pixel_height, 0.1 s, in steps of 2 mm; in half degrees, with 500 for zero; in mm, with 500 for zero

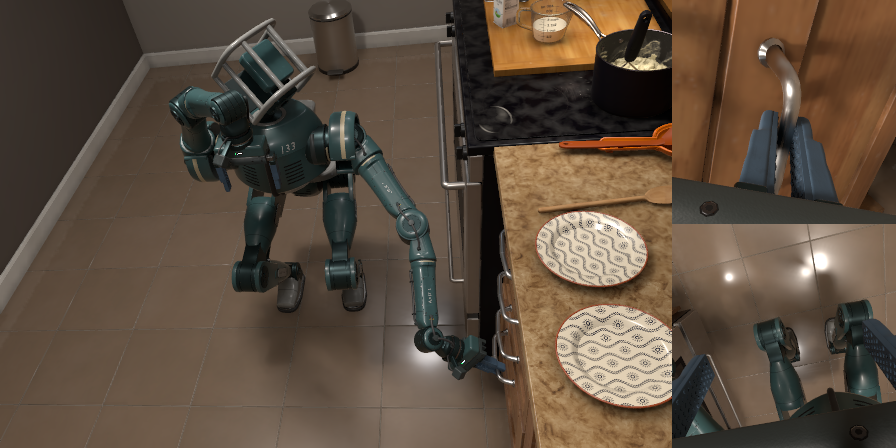R -323 866 1095, 0 100 0, -100 0 9, 110. L 218 1420 907, 83 54 -14, -54 84 3, 11. Camera 1830, -10 68 73, 99 15 0

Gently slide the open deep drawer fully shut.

R251183482 L500367205502501499490
